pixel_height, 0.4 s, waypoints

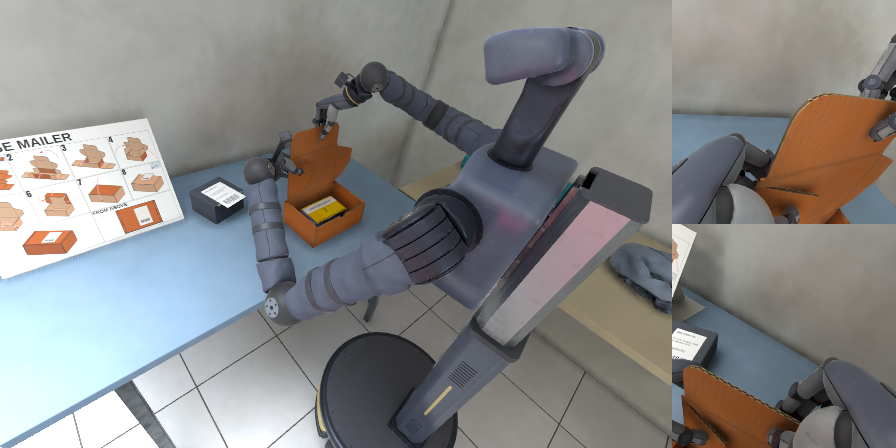R 16 424 878, -16 97 -20, -72 2 69, 0, tips 15 40 124, 21 53 125, 4 53 125, -12 53 122, -27 51 109. L -31 517 822, 71 53 45, 53 0 -85, 11, tips 15 -38 121, 21 -62 124, 4 -66 124, -12 -65 122, -28 -67 109. Base. Camera 703, 10 65 75, 99 -15 0

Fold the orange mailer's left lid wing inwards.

R320134278500499500501t500498500i500502500m500502500r500502500l500502500 L299168186499499499495t501498501i500502500m500502500r500504500l500503500 B500500500
